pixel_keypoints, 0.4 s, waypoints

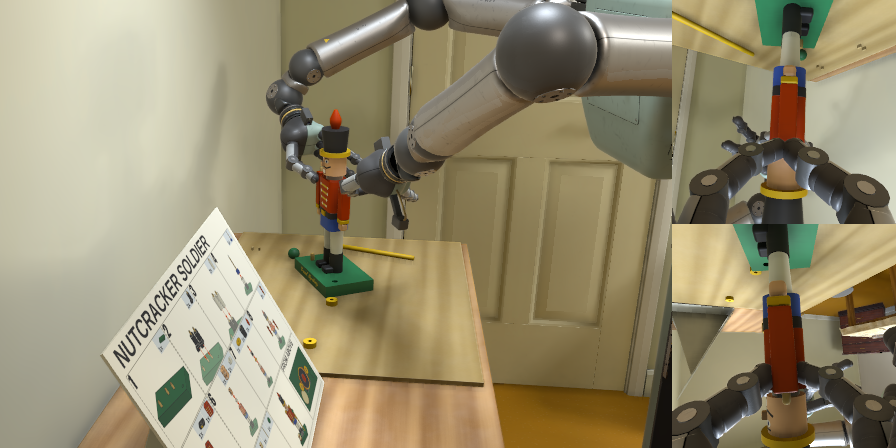R -29 -93 1498, 34 73 -59, 92 -10 39, 11, tips 0 -15 144, 23 78 145, 0 14 146, -23 84 143. L 40 -58 1353, -36 21 91, -92 10 -38, 0, tips 0 7 145, 23 -99 133, 0 -5 146, -23 -99 132. Base. Camera 590, 2 -95 -32

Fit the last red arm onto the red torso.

R465365500479428501489426499t500526486i500500500m500459473r500504497 L551420500517449500527448500t500498499i500507505m500503498r500508506 B500499500
